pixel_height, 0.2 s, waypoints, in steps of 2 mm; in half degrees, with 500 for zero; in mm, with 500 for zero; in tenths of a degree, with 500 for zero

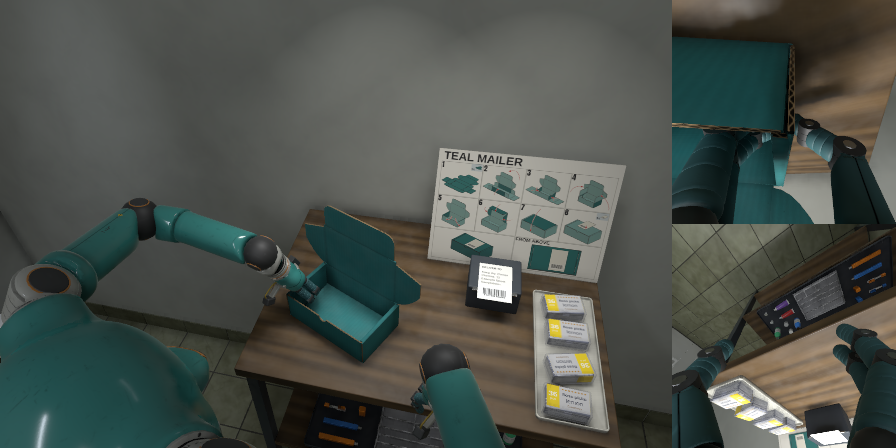R 159 903 478, 15 98 16, -74 1 67, 103, tips 0 -61 146, 12 59 147, -12 59 147. L -126 958 859, 32 89 32, -75 3 66, 4, tips 0 10 145, 12 -10 146, -12 -11 146. Base. Camera 1791, -4 65 76, 100 6 0

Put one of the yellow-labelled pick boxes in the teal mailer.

R449421444t500500500i500500500m500500500 L305291416500500500496t500481490i500517493m500514494 B500498501
